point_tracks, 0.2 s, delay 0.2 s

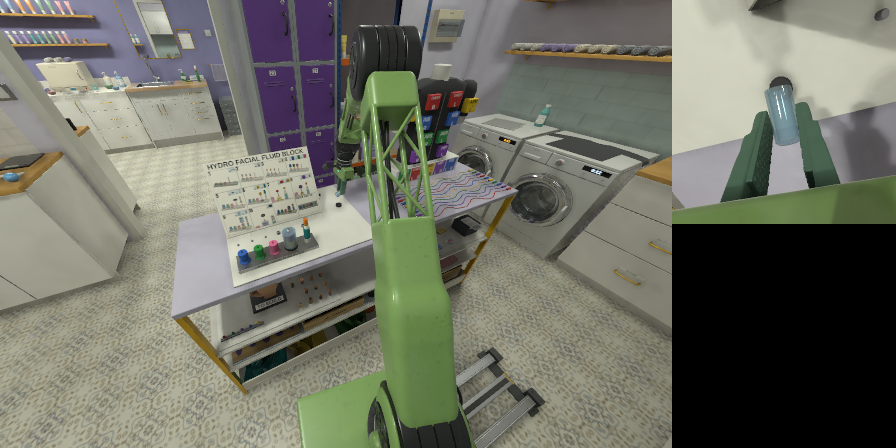R 21 -146 1055, -10 80 60, -40 -58 71, 24. Base. Head -16 40. Camera 1495, 0 -77 -64
0: (342.5, 167.9, 0.984)
1: (341.5, 194.2, 1.040)
2: (337.6, 189.8, 1.071)
base: (0.000, 0.000, 0.000)
head: (-0.273, 0.697)

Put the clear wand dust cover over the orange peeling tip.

0: (327.7, 170.1, 0.915)
1: (333.7, 196.9, 0.977)
2: (332.2, 191.8, 1.009)
head: (-0.274, 0.697)
